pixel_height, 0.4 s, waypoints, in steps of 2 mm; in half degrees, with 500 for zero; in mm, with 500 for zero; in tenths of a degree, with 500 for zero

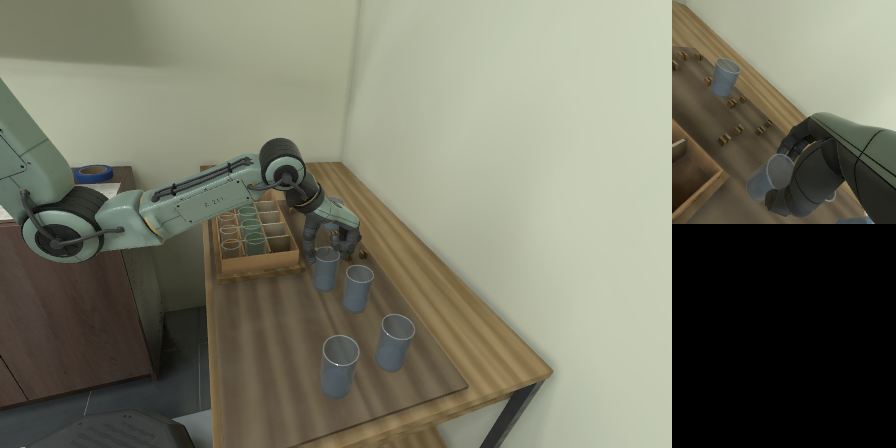R 26 429 604, 0 100 0, 86 0 50, 53, tips 19 17 149, 31 89 150, 9 91 150, -13 48 79. Base. Camera 1331, 5 50 86, 99 -10 0

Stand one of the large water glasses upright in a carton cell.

R328240468500500500483t501512499i499495498m500494499r500500494
